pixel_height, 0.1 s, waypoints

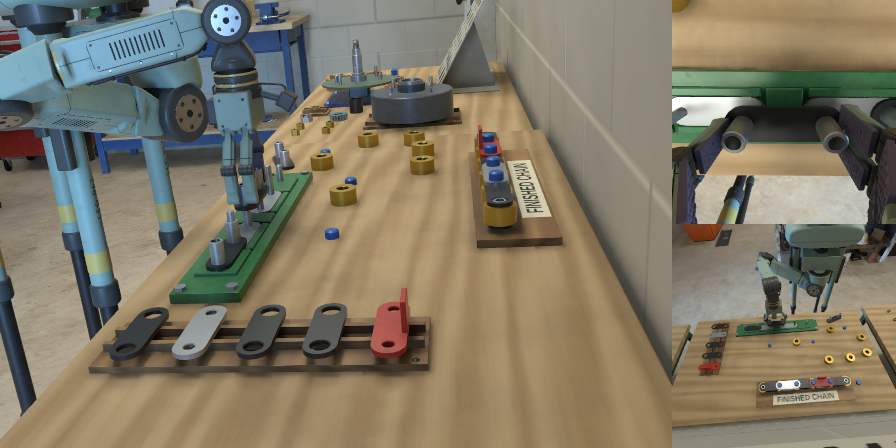R -158 310 1082, 0 100 0, -14 0 -99, 94. Base. Camera 380, -3 33 94, 100 9 0

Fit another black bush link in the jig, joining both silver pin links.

R253202042500500500489 B500500500
